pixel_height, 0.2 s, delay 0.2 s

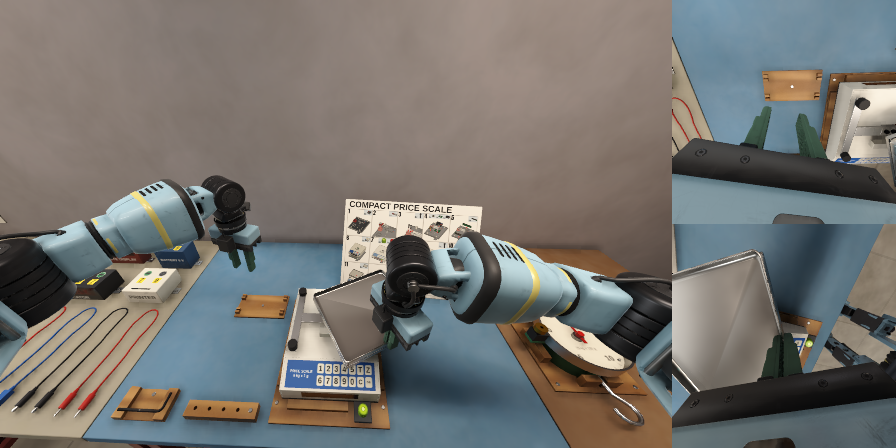R 112 448 255, 0 100 1, 43 1 -90, 3. L -248 425 450, 0 100 -1, 96 0 -29, 36. Base. Camera 602, 0 55 84, 100 0 0

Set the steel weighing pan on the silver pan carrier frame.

R343335161502541501497 L243264177 B500500500
